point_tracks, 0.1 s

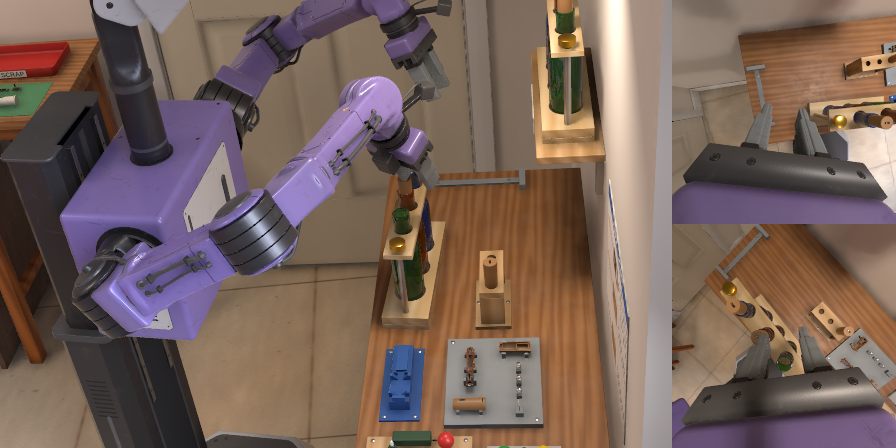R 134 -80 1818, 40 47 79, 77 30 -57, 41. L 182 -248 2026, 50 79 36, -43 59 -69, 34. Base. Camera 1288, -13 -79 -60
0: (390.8, 134.8, 1.724)
1: (402.1, 168.8, 1.835)
2: (432.4, 179.2, 1.801)
10: (403.8, 30.4, 1.982)
11: (429.5, 94.2, 2.007)
12: (440.5, 79.2, 2.044)
base: (0.000, 0.000, 0.000)

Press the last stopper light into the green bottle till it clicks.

0: (418.2, 166.2, 1.701)
1: (427.3, 198.7, 1.813)
2: (458.8, 209.5, 1.779)
10: (404.2, 30.6, 1.981)
11: (429.9, 94.4, 2.007)
12: (440.8, 79.4, 2.044)
